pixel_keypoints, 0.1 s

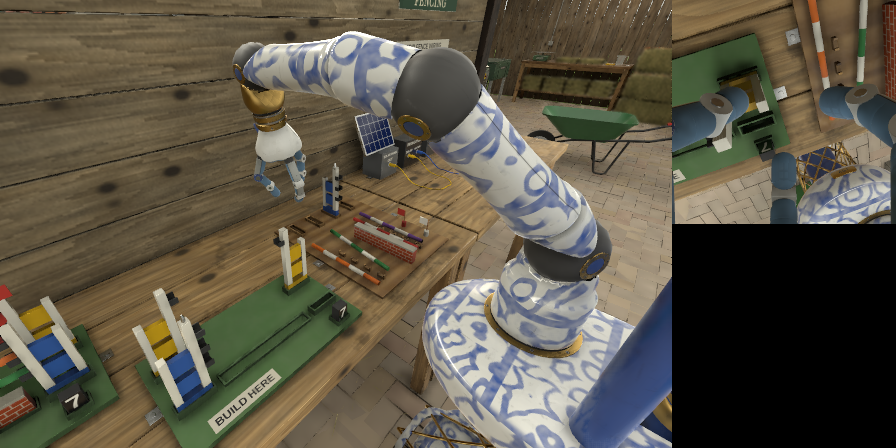R -99 -78 703, 14 74 66, 99 -14 -6, 51, tips 0 -33 147, 29 17 147, -29 17 147. Base. Camera 1407, 0 -85 -53

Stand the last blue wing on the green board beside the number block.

R448361541442438531475429546t500499500i500500500m500500500 B500500500
